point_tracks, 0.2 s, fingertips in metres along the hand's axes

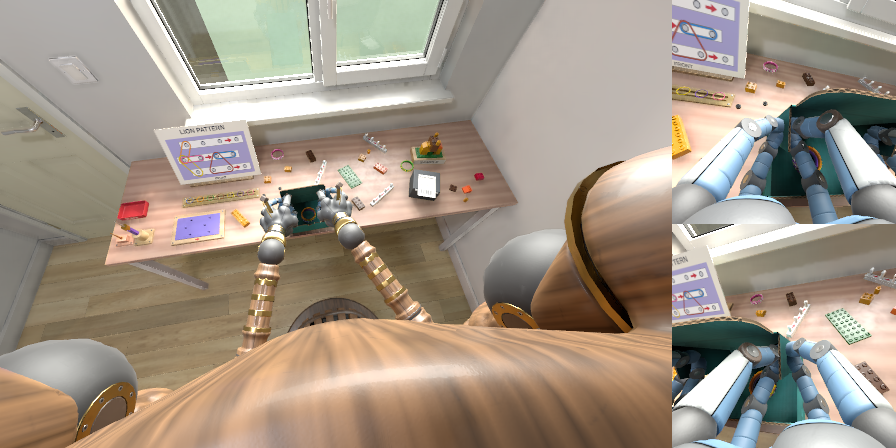R -44 -117 950, -33 -56 77, 61 49 62, 3, tips 0 -10 179, 14 1 179, 4 13 180, -9 1 178. L -208 -84 935, -5 -60 80, 49 -71 -51, 8, tips 0 16 175, 11 1 179, 2 -11 179, -9 3 179. Base. Camera 1711, 0 -43 -90
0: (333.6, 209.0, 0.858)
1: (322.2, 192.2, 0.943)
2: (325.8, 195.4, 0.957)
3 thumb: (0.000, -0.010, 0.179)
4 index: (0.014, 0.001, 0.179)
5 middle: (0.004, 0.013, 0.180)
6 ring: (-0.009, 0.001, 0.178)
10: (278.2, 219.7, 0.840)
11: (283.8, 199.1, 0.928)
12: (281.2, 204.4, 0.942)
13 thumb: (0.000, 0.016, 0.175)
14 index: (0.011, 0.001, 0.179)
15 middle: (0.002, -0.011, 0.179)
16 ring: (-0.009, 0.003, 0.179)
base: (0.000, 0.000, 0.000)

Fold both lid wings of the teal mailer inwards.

0: (334.8, 215.1, 0.874)
1: (323.0, 196.2, 0.952)
2: (326.3, 198.4, 0.965)
3 thumb: (0.000, 0.006, 0.169)
4 index: (-0.010, -0.001, 0.164)
5 middle: (0.001, -0.010, 0.166)
6 ring: (0.012, 0.000, 0.164)
10: (279.7, 225.7, 0.854)
11: (284.5, 203.3, 0.936)
12: (282.3, 206.6, 0.947)
13 thumb: (0.000, 0.010, 0.171)
14 index: (-0.013, 0.001, 0.164)
15 middle: (0.000, 0.013, 0.163)
16 ring: (0.013, -0.001, 0.164)
